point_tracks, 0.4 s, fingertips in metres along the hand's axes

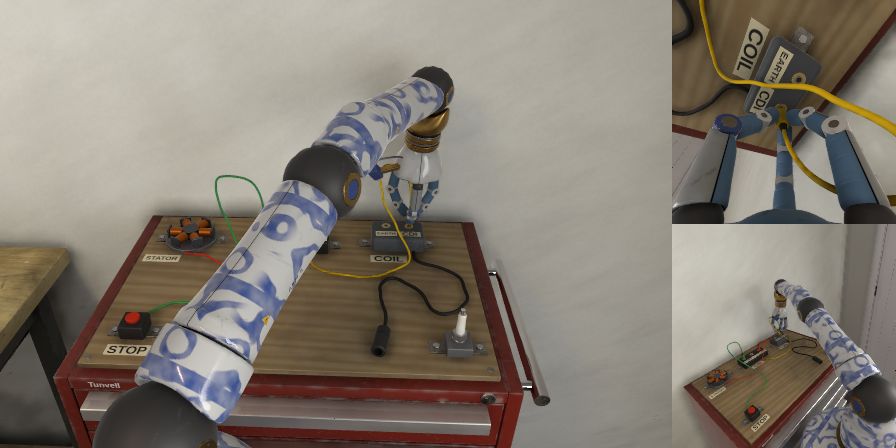R 140 -22 1083, -5 78 63, 6 -63 78, 8, tips 0 -14 146, 9 6 144, -9 6 144. Base. Camera 620, 0 -85 -53
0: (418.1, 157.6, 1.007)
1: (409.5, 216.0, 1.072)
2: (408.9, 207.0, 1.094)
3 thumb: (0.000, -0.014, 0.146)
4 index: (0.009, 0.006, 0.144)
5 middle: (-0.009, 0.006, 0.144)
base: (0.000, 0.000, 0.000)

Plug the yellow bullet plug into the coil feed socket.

0: (417.5, 161.8, 1.011)
1: (408.9, 218.4, 1.079)
2: (408.5, 211.9, 1.094)
3 thumb: (0.000, 0.001, 0.138)
4 index: (-0.007, -0.004, 0.134)
5 middle: (0.006, -0.004, 0.133)
